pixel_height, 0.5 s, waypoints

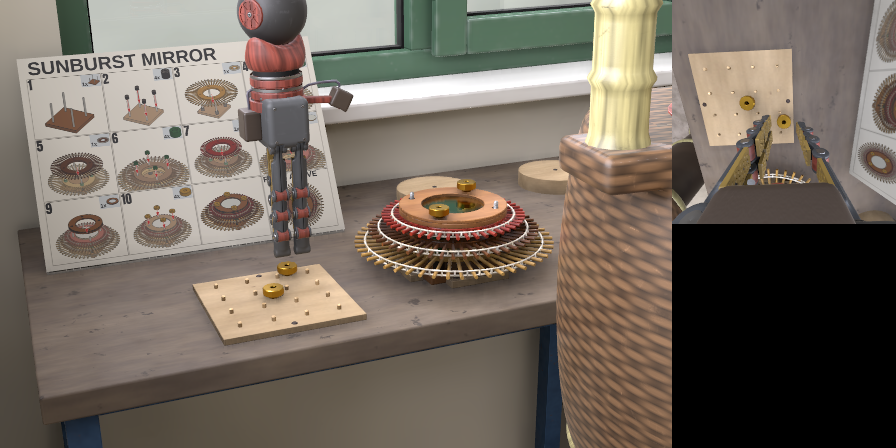R -76 409 1128, 1 100 0, -34 0 94, 38. Camera 474, -1 33 94, 100 3 0

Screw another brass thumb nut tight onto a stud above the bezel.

R285254034500500501500
